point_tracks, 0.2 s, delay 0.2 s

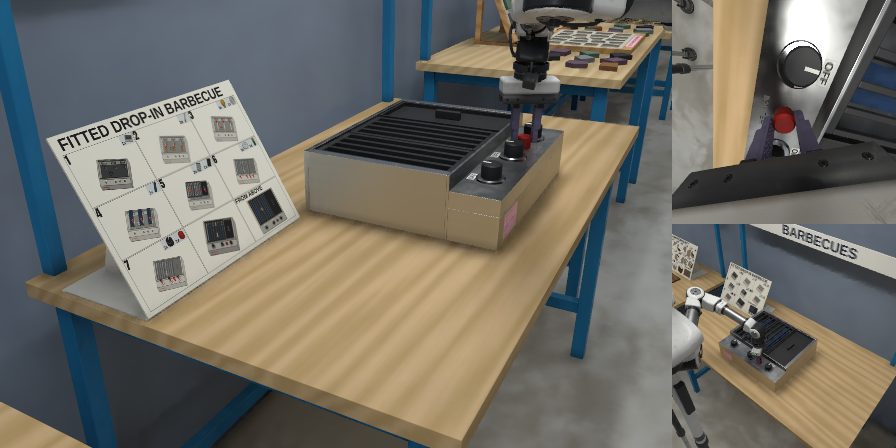R 391 -182 1378, 2 91 41, -100 0 4, 29. Base. Camera 543, -2 -91 -42
0: (528.9, 77.3, 1.329)
1: (535.1, 135.1, 1.377)
2: (511.3, 135.3, 1.379)
base: (0.000, 0.000, 0.000)

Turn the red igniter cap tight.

0: (528.7, 77.7, 1.330)
1: (538.6, 135.4, 1.378)
2: (507.5, 135.7, 1.381)
